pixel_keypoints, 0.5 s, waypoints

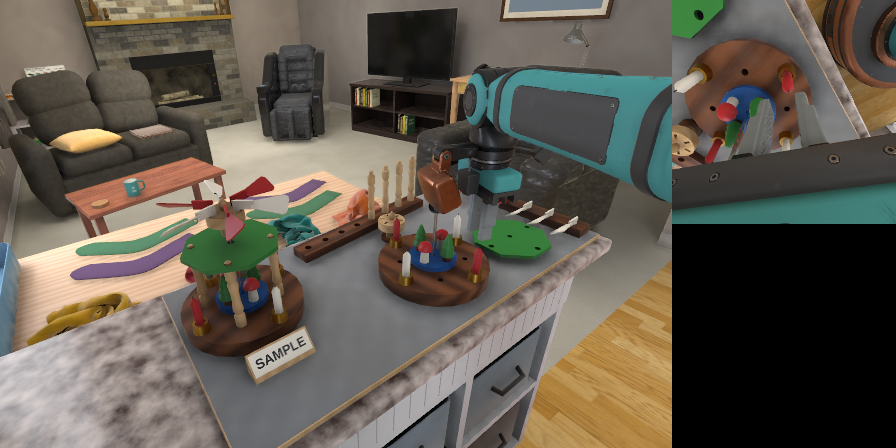R 254 8 673, 5 88 48, 24 45 -86, 25. Camera 1350, -5 -88 -48

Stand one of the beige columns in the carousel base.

R613304538602399538611412530
